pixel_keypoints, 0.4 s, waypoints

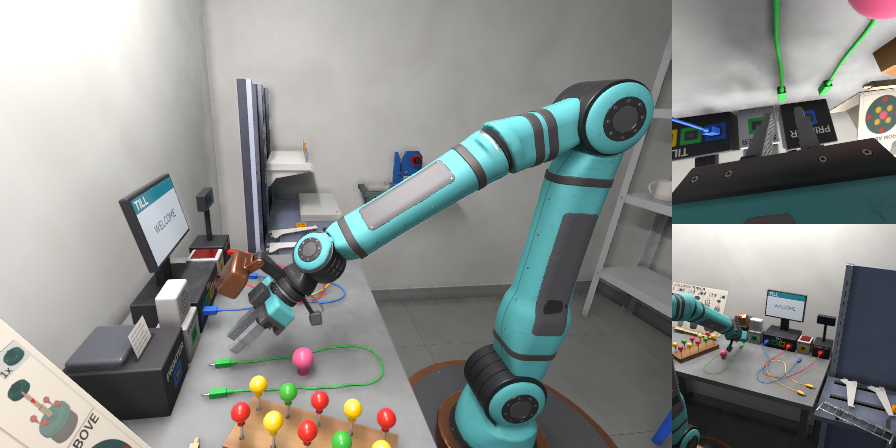R -190 220 652, -72 70 -2, 34 33 -88, 29. Camera 1249, 3 -94 -34

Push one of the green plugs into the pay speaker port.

R436632512390685509392711510
